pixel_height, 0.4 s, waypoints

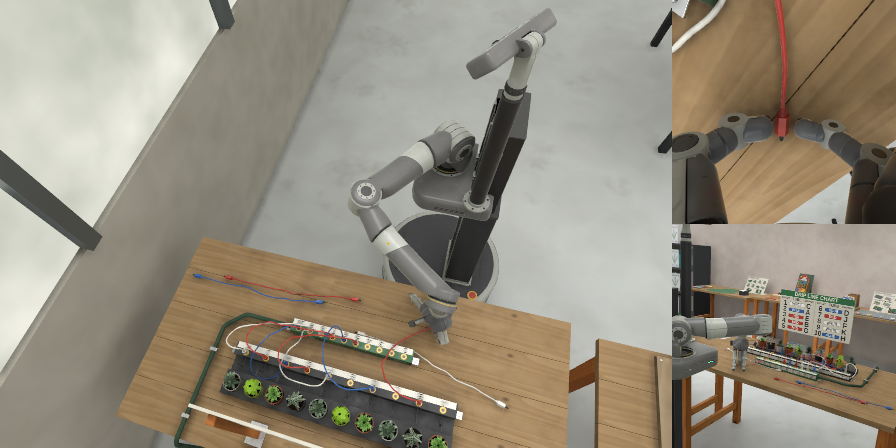R 202 1531 454, 0 100 0, -31 0 95, 20, tips 0 -23 158, 30 124 157, 0 21 160, -30 125 157. Base. Camera 1547, -8 86 50, 100 9 0

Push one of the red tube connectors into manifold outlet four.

R432326006500500500501t500500500i500500500m500500500r500500500 B500500500
